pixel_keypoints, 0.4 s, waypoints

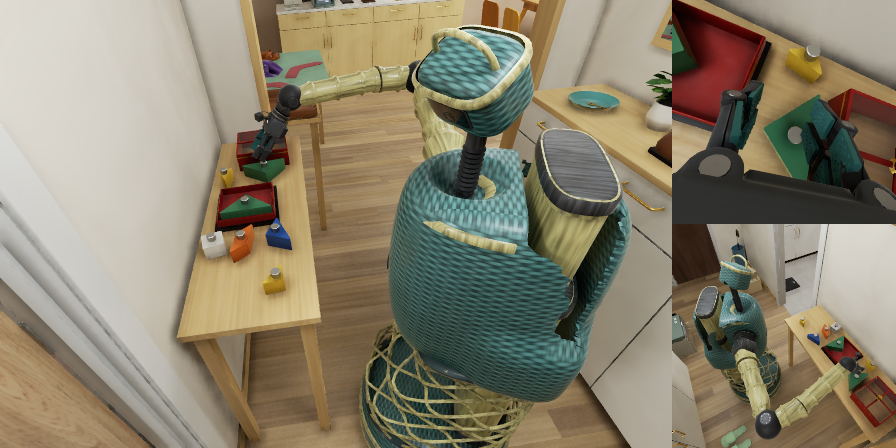R -287 -271 1328, -56 72 41, -26 -62 74, 56. Base. Camera 775, -5 -76 -65

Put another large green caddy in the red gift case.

R440346533429394526424381523 B500500500
